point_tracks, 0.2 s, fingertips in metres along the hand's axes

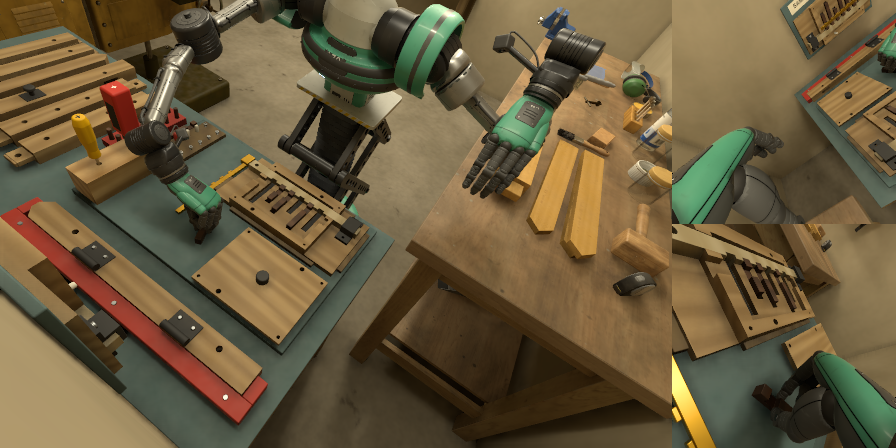R -300 7 794, -24 78 58, 97 25 6, 2, tips 15 34 124, 16 58 126, 7 44 67, -10 41 59, -21 40 54. L 266 -103 642, -21 60 77, 54 -58 61, 96, tips 15 12 123, 21 -106 124, 4 -106 125, -13 -107 122, -28 -104 102. Base. Camera 1515, 21 -61 -77
0: (203.9, 181.3, 0.724)
1: (198.0, 224.8, 0.793)
2: (207.6, 227.2, 0.794)
3 thumb: (0.015, 0.034, 0.124)
4 index: (0.016, 0.058, 0.126)
5 middle: (0.007, 0.044, 0.067)
6 ring: (-0.010, 0.041, 0.059)
7 little: (-0.021, 0.040, 0.054)
10: (520.3, 111.6, 0.550)
11: (488.5, 152.7, 0.677)
12: (469.9, 183.2, 0.607)
13 thumb: (0.015, 0.012, 0.123)
14 index: (0.021, -0.106, 0.124)
15 middle: (0.004, -0.106, 0.125)
16 ring: (-0.013, -0.107, 0.122)
17 little: (-0.028, -0.104, 0.102)
base: (0.000, 0.000, 0.000)

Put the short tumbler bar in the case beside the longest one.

0: (203.8, 180.9, 0.723)
1: (198.4, 224.6, 0.792)
2: (207.1, 226.8, 0.793)
3 thumb: (0.016, 0.045, 0.121)
4 index: (0.018, 0.048, 0.122)
5 middle: (0.007, 0.044, 0.065)
6 ring: (-0.010, 0.042, 0.057)
7 little: (-0.021, 0.041, 0.053)
10: (520.4, 111.7, 0.550)
11: (488.6, 152.8, 0.677)
12: (470.0, 183.2, 0.607)
